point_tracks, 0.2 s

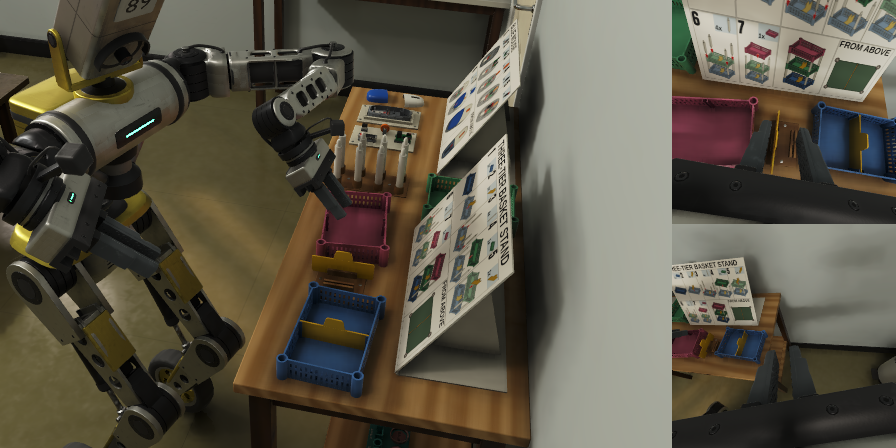R -216 40 782, 73 49 47, 10 61 -79, 15. L 10 -33 1285, 57 74 35, -27 57 -78, 31. Base. Camera 920, 4 -80 -60
0: (47.1, 204.9, 0.726)
1: (146.9, 248.4, 0.796)
2: (143.3, 268.2, 0.769)
10: (302.6, 155.7, 1.244)
11: (336.9, 213.0, 1.265)
12: (344.0, 198.1, 1.305)
base: (0.000, 0.000, 0.000)

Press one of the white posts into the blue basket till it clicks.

0: (47.3, 204.8, 0.726)
1: (147.0, 248.4, 0.796)
2: (143.3, 268.2, 0.769)
10: (313.2, 136.4, 1.276)
11: (346.2, 192.7, 1.299)
12: (352.8, 178.6, 1.338)
